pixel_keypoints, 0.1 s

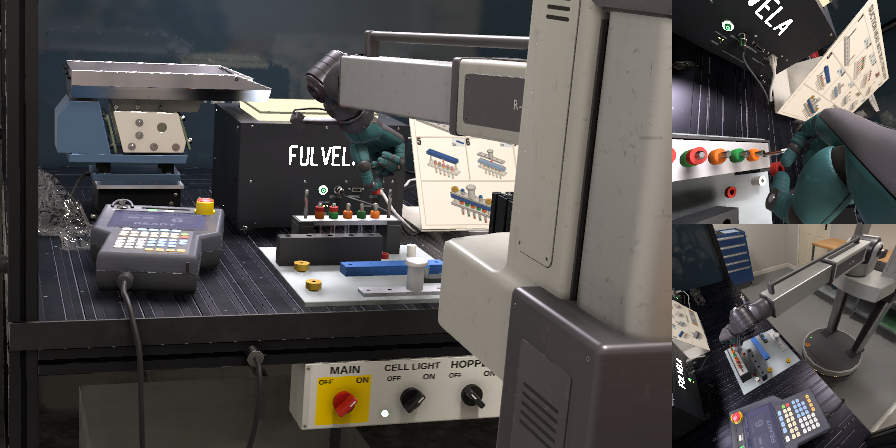R 75 -55 1903, 22 97 8, 44 -18 88, 0, tips 18 36 105, 20 57 104, 7 32 70, -8 28 65, -16 31 56. Base. Camera 509, 6 -97 -23

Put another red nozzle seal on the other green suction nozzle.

R519343503534446506537443506t500505496i500492495m500500500r500500499l501500502 B500500500
